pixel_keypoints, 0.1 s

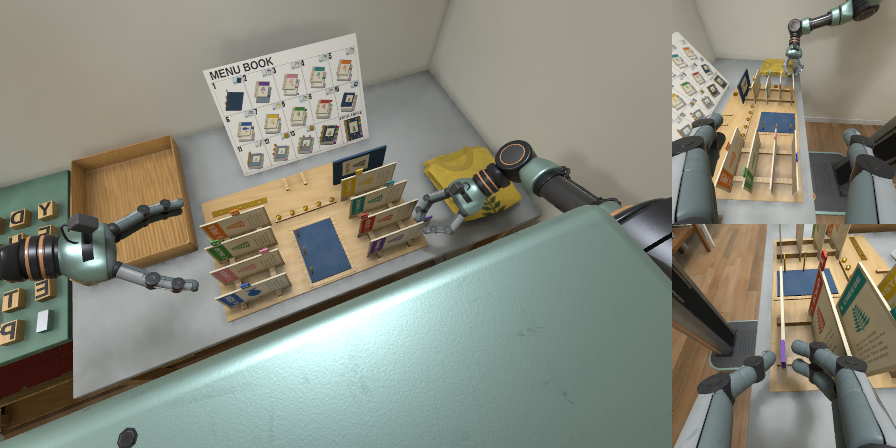R 222 -4 748, -68 54 49, -37 -84 41, 17, tips 0 -18 145, 12 16 146, -12 16 146. L -256 33 496, 80 -7 59, 37 83 -41, 126, tips 0 75 145, 12 -74 147, -12 -74 147. Base. Camera 777, 0 -44 -90

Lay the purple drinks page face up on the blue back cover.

R631453500591503502585489498t500503500i500498500m500498500 L251542500t500500500 B500500500
